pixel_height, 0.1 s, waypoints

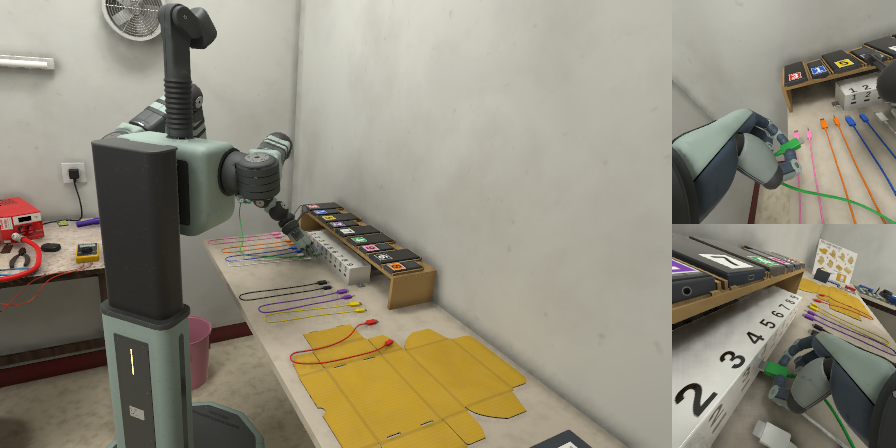R -28 624 1412, 48 85 21, 43 -2 -90, 4, tips 12 27 90, 18 50 93, 5 38 52, -9 36 47. L -292 504 1582, 39 86 -33, -64 -1 -77, 3, tips 15 -27 90, 15 -48 91, 6 -38 52, -9 -36 47. Base. Camera 647, 3 33 94, 100 -8 0

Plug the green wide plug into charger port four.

R314255023500500500496t504511495i500486492m500500501r500499500 L248203142500500500498t500495498i501506496m500500500r500500500 B500500500
